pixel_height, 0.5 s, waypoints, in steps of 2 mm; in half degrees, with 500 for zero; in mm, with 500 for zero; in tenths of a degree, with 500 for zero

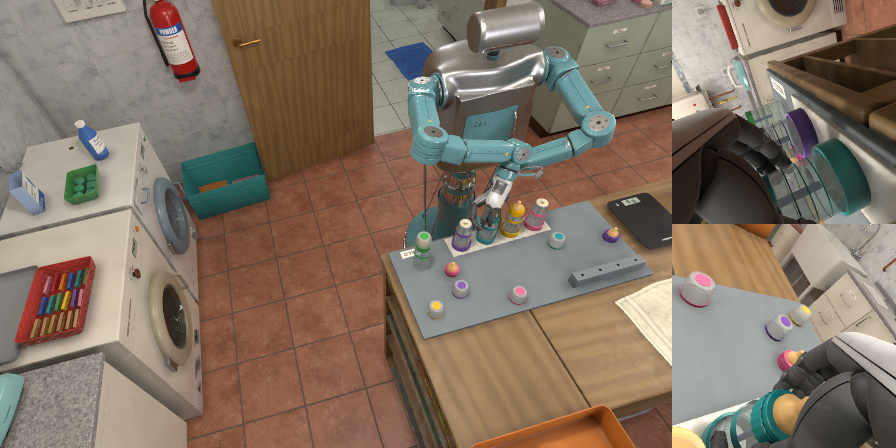R 411 1074 891, 0 100 0, -64 0 -77, 46, tips 15 16 124, 22 76 126, 4 77 125. L 407 1128 897, 6 47 -88, 100 0 7, 45, tips 15 -16 124, 21 -76 125, 4 -76 126. Base. Camera 2063, -7 76 64, 100 9 0

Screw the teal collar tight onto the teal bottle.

R492215494501379500510t500495500i499506500m500505500 L487225467500500500485t501478496i500514497m500507498 B500500500
